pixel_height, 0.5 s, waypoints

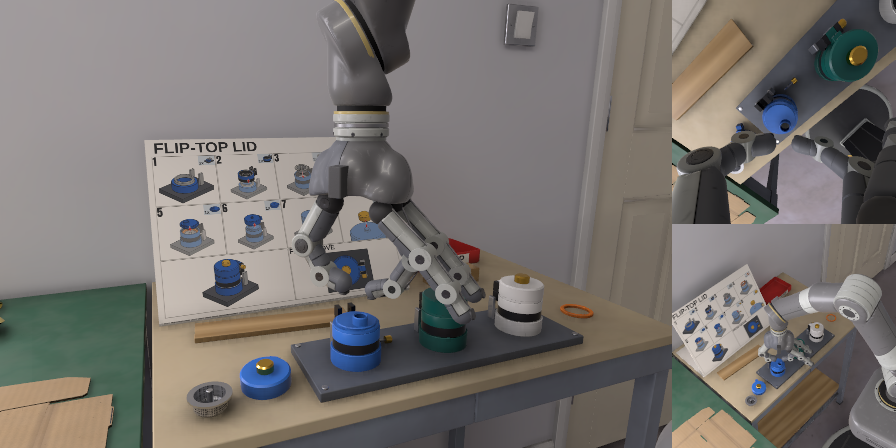R 26 198 511, -1 100 1, 90 1 -44, 18, tips 0 -22 158, 30 124 157, 0 19 160, -30 124 157. Base. Camera 303, 0 22 97, 100 0 0

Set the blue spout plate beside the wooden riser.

R361300093499496499499t500500500i500500500m500500500r500500501 B500500500
